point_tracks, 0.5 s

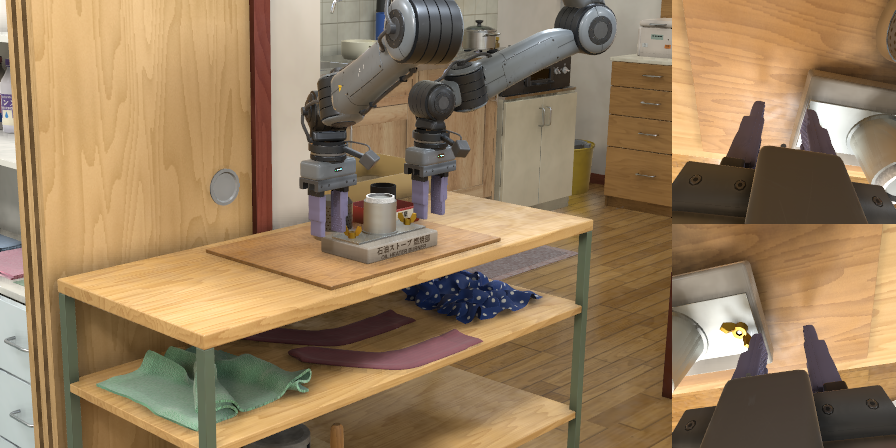R 177 -27 2122, 0 97 25, 71 -17 68, 40. L -14 5 1987, 0 97 24, 71 -17 68, 40. Base. Camera 547, 0 -97 -24
0: (429.8, 146.5, 2.093)
1: (417.8, 211.5, 2.102)
2: (438.5, 206.4, 2.143)
10: (327.3, 159.5, 1.958)
11: (339.3, 223.3, 2.007)
12: (315.0, 229.0, 1.966)
base: (0.000, 0.000, 0.000)

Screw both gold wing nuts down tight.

0: (414.5, 148.7, 2.072)
1: (402.5, 214.5, 2.081)
2: (423.8, 209.2, 2.122)
10: (344.3, 157.2, 1.979)
11: (355.6, 220.4, 2.028)
12: (331.8, 226.0, 1.987)
